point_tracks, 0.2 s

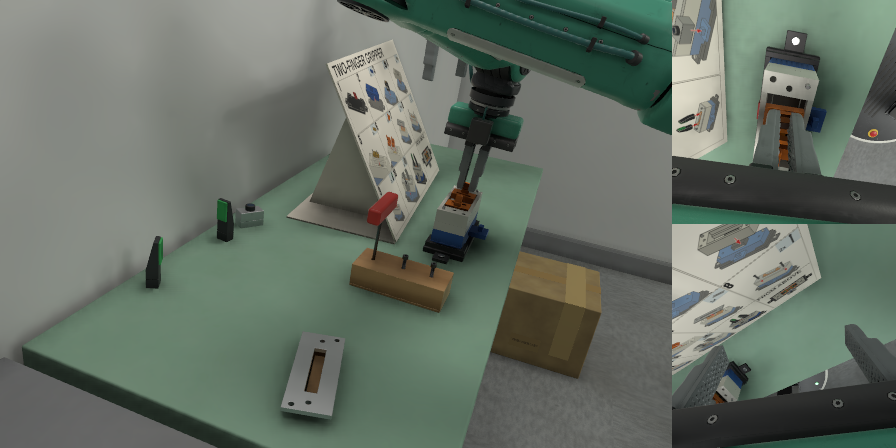R 217 -300 1186, -11 91 41, 67 -23 71, 110. L 219 -70 995, -17 89 42, 91 31 -28, 9. Camera 1217, 12 -91 -41
0: (456.5, 7.3, 1.137)
1: (426.2, 73.0, 1.140)
2: (461.6, 69.5, 1.232)
10: (487.0, 110.7, 0.945)
11: (475.4, 183.4, 0.991)
12: (458.6, 178.4, 0.999)

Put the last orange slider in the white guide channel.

0: (456.5, 7.3, 1.137)
1: (426.3, 73.0, 1.140)
2: (461.6, 69.5, 1.232)
10: (483.8, 112.0, 0.947)
11: (472.0, 184.0, 0.994)
12: (460.3, 180.9, 1.000)
